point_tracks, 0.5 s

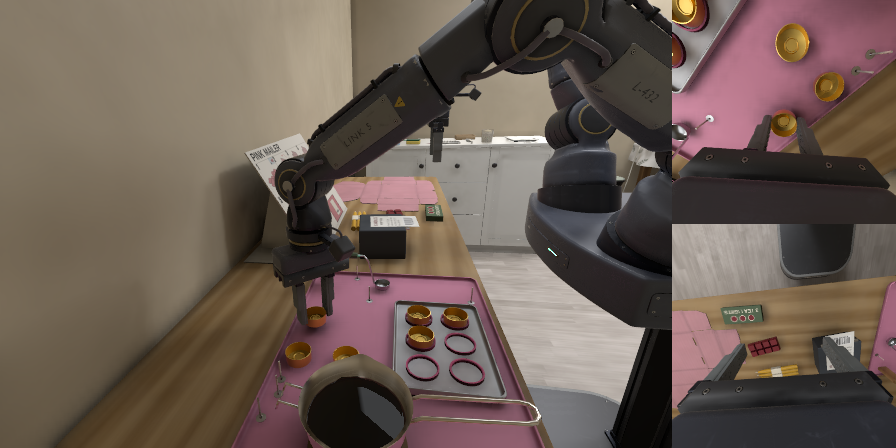R 265 -188 895, 5 94 34, -20 35 -92, 110. L -35 145 556, 4 94 34, -87 20 -45, 35. Base. Camera 361, -5 -94 -35
0: (436.8, 105.2, 0.854)
1: (432.5, 149.2, 0.955)
2: (436.2, 156.7, 0.836)
10: (309.2, 243.9, 0.515)
11: (298.7, 315.7, 0.543)
12: (328.7, 305.0, 0.568)
base: (0.000, 0.000, 0.000)

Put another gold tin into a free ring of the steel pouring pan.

0: (437.0, 105.1, 0.854)
1: (432.7, 149.2, 0.955)
2: (436.4, 156.7, 0.836)
10: (370.6, 237.2, 0.483)
11: (356.8, 313.6, 0.512)
12: (384.7, 302.9, 0.536)
